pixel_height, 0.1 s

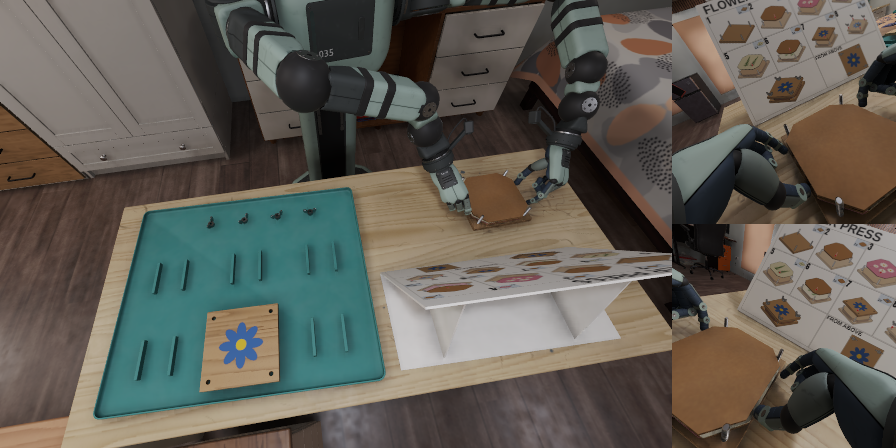R 273 591 414, 45 89 10, 17 2 -98, 30, tips 17 10 104, 13 69 105, 5 37 62, -9 34 55. L 429 594 443, -48 87 -8, -18 -1 98, 29, tips 12 -11 104, 13 -70 105, 5 -36 61, -9 -34 54. Base. Camera 619, -3 85 52, 100 4 0

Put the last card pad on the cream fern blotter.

R462197044500500500499t496500501i499500501m500500500r500500500 L527186041500500500501t500501500i499501500m500500501r500500501 B500500500
